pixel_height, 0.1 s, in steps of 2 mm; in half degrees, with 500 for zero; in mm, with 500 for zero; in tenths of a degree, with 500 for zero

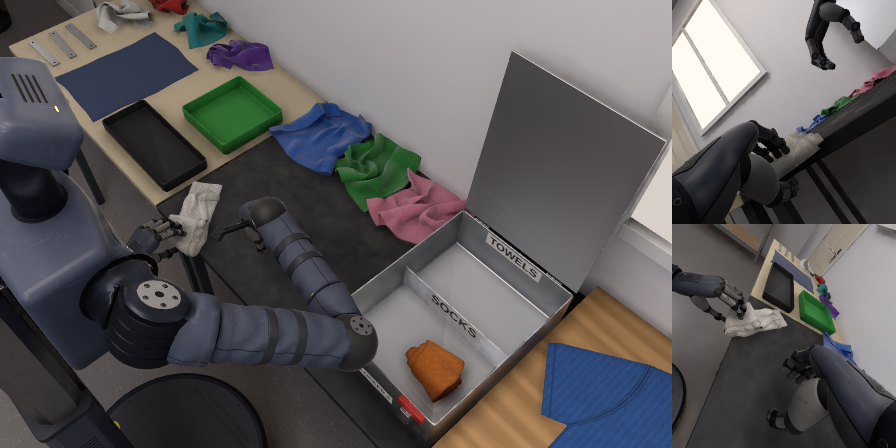R -197 1148 848, 0 100 0, -40 0 92, 50, tips 15 14 124, 21 80 125, 4 79 125, -13 80 121, -28 82 109. L -411 1262 924, 55 59 59, -41 81 -43, 37, tips 15 -22 124, 21 -73 126, 4 -75 125, -13 -72 122, -28 -72 109. Base. Camera 2062, -1 79 61, 100 1 0

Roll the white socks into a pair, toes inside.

R255237457500500500501t500499500m500500500r500500500l500499500 L177240400500500499493t500497500i500505500m500504500r500505499l500504500 B500500500
